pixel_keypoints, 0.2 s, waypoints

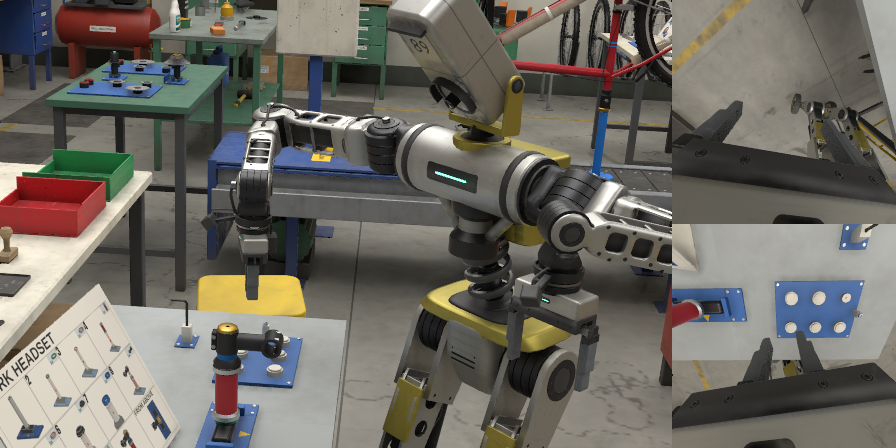R -163 126 1968, -5 95 31, -16 -32 93, 34. L 299 201 1445, -5 95 31, -65 -27 71, 110. Base. Camera 1662, 5 -95 -31

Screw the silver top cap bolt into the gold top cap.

R421515527420609527419593526 L718592500 B500500500
